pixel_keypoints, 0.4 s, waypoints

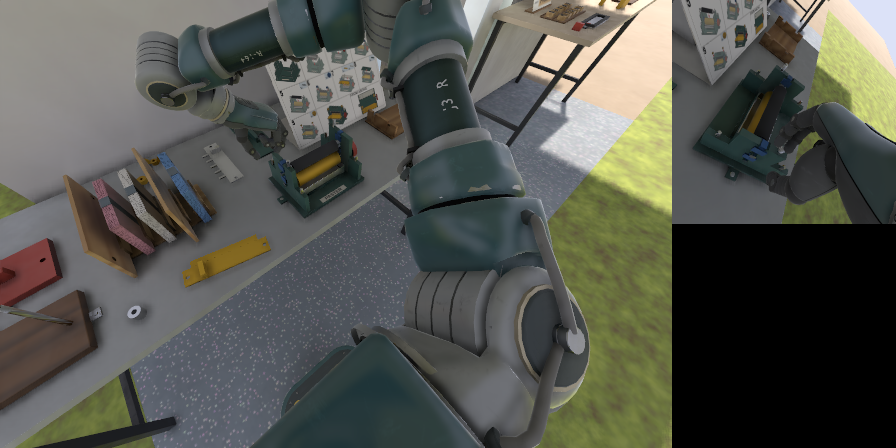R -158 -166 535, 0 54 84, 80 -51 32, 30, tips 15 24 124, 24 70 126, 7 70 126, -10 40 66, -21 39 60. Base. Head -39 57. Camera 548, 0 -55 -84

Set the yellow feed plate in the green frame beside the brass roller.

R357413459374482468394469462t500501500i500499500m500499500r500500500l500500500 B500500500
